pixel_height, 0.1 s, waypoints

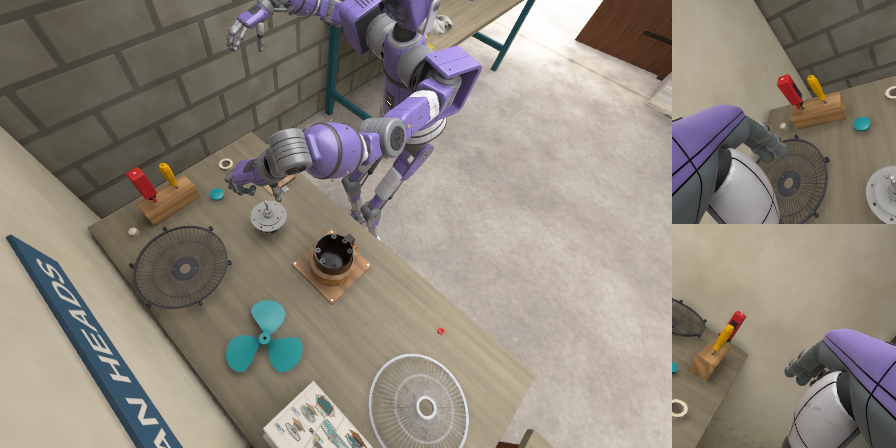R -266 698 1131, -27 92 -27, -65 -38 -65, 96, tips 15 -12 123, 21 106 124, 4 106 125, -13 107 122. L -140 644 459, 3 100 2, 96 -2 -28, 91, tips 15 5 124, 24 -99 125, 6 -103 125, -10 -40 66. Base. Camera 1040, 7 86 50, 100 -8 0

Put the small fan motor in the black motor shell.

R247047342500501500500t500500500i500500500r500500500 L257194347500483500468t500481500i500517500m500517500r500500501 B500500500
